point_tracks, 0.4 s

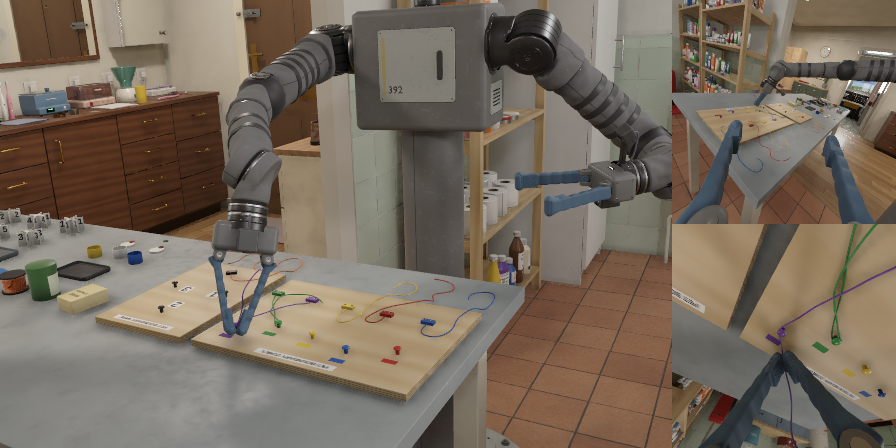R -156 161 1064, -9 99 -12, 97 11 23, 0. L 354 -55 1214, -99 15 -7, -12 -36 93, 124. Camera 487, -6 -96 -29
0: (242.9, 249.6, 1.078)
1: (228.3, 325.8, 1.062)
2: (241.1, 326.8, 1.067)
10: (599.3, 181.8, 1.222)
11: (519.5, 179.6, 1.281)
12: (550.9, 205.4, 1.148)

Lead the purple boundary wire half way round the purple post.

0: (253.6, 241.2, 1.084)
1: (248.3, 317.6, 1.076)
2: (255.7, 316.2, 1.093)
10: (599.3, 181.8, 1.222)
11: (519.4, 179.6, 1.281)
12: (550.9, 205.4, 1.148)
